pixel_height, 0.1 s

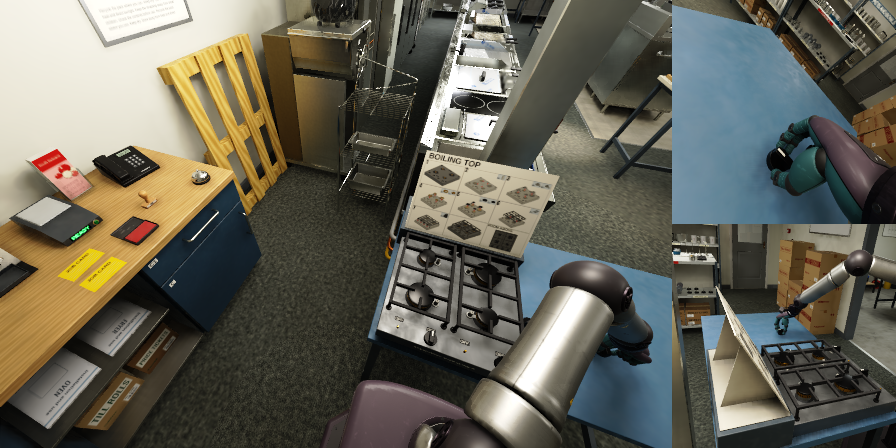R 820 845 236, 0 100 0, 100 0 -2, 29, tips 14 24 124, 24 68 125, 6 69 125, -10 40 61, -20 39 55. Base. Camera 887, 0 75 66, 100 0 0

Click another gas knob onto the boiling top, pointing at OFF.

R607342095500499500485t503518495i499491497m500493497r500500497l500500498 B500500500
